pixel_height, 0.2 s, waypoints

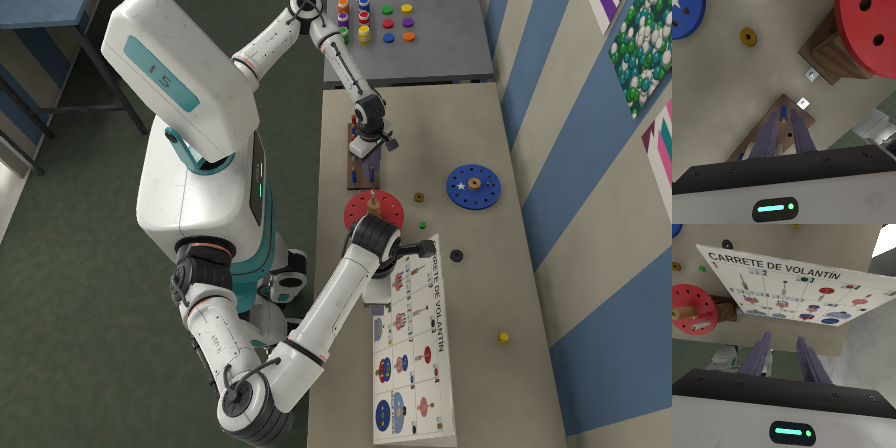R 8 911 339, 0 100 0, -4 0 -100, 48. L 11 1155 829, 0 100 0, -68 0 -74, 25. Base. Camera 1226, -7 87 49, 100 8 0

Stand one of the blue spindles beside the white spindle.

R377296315 L371169068500500500500 B500500500
